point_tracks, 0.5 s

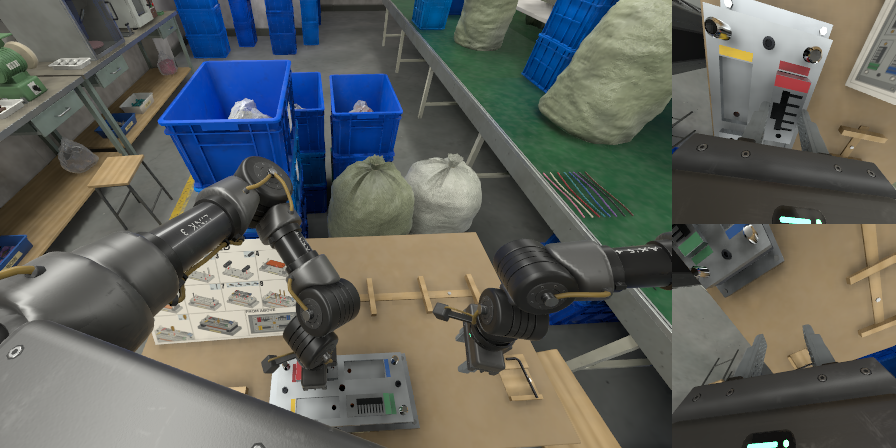R 272 276 576, 0 66 75, 20 -74 64, 52. L -44 334 621, 0 66 75, -5 -75 66, 40. Base. Camera 799, 0 -66 -76
0: (485.9, 332.3, 0.486)
1: (464.0, 370.2, 0.553)
2: (460.7, 335.1, 0.599)
10: (312.8, 352.1, 0.531)
11: (316.0, 354.0, 0.640)
12: (316.1, 382.6, 0.601)
base: (0.000, 0.000, 0.000)

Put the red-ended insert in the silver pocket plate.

0: (486.2, 332.6, 0.485)
1: (464.2, 370.4, 0.553)
2: (460.8, 335.3, 0.599)
10: (313.4, 353.8, 0.537)
11: (316.4, 364.4, 0.634)
12: (316.5, 373.9, 0.620)
